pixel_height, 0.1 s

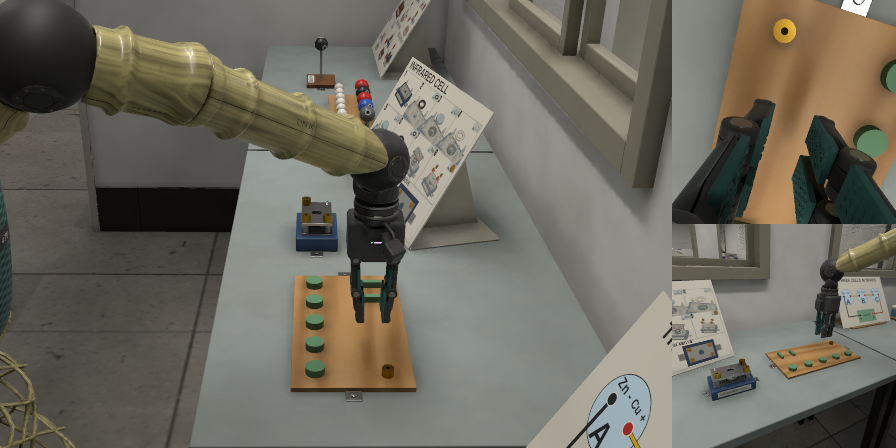R 67 641 1073, 0 100 0, -100 0 -2, 26. Camera 728, 1 43 90, 100 -2 0

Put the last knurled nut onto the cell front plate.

R382321081500475499500
